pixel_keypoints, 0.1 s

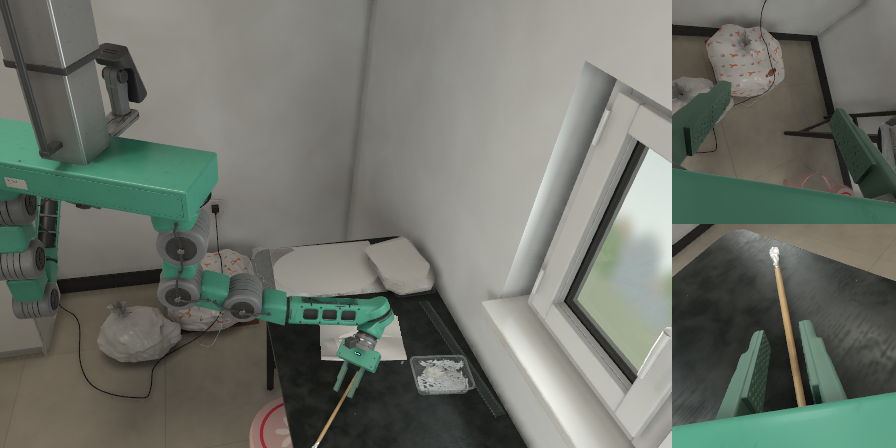R 17 460 1439, -41 86 -30, -89 -32 32, 31. L -797 -73 1882, 40 22 89, 92 -12 -38, 104. Base. Camera 1264, 8 -80 -59

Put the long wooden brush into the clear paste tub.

R521699504511765505497755504 L247454500 B500500500
